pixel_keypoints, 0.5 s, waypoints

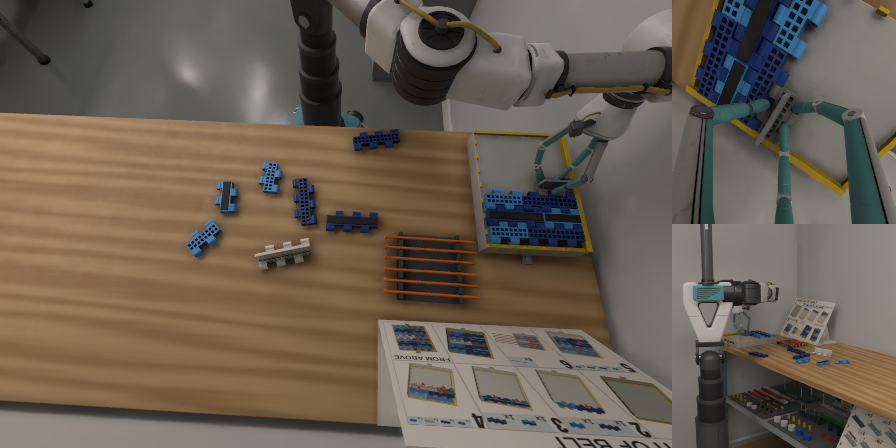R 488 -98 695, -1 58 82, 5 -82 58, 32, tips 0 -29 199, 17 10 199, -17 10 199. Base. Camera 682, 0 -34 -94

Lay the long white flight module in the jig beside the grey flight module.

R757354431722439437712409445t500500500i500500500m499500500
